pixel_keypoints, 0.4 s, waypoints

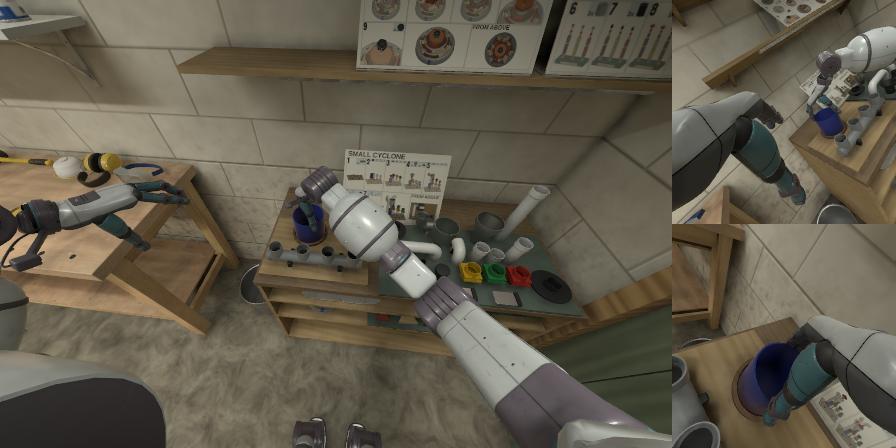R -107 -35 860, 2 66 75, -40 -68 61, 115, tips 21 -11 153, 30 126 154, 6 124 154. L -435 -6 562, 24 34 91, -54 83 -17, 119, tips 21 14 152, 30 -130 154, 6 -130 154. Base. Camera 754, 0 -66 -75

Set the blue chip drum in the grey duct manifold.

R468450503476502508466470499t500499500m500500500 L271464500 B500500500
